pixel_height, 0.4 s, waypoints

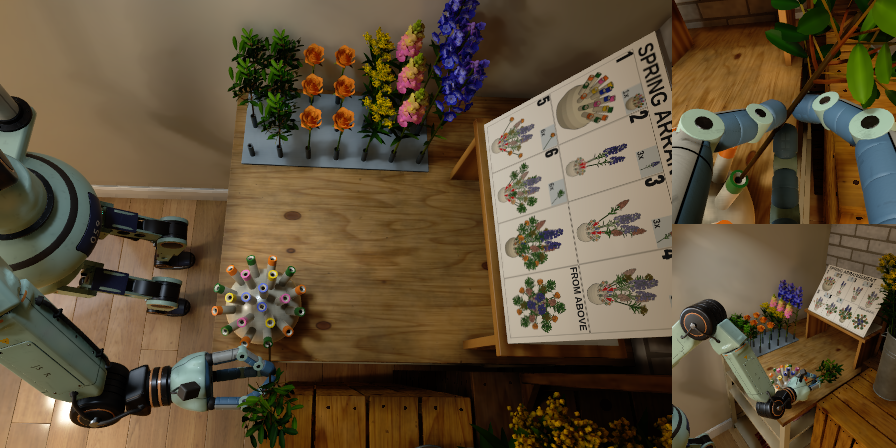R -81 758 -6, 98 16 13, 0 60 -80, 9, tips 0 -7 144, 12 8 147, -14 9 148. Base. Camera 955, 4 95 32, 100 -4 0

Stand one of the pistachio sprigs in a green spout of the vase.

R266368189500500500491t500508495i496492497m502495499 B500500500
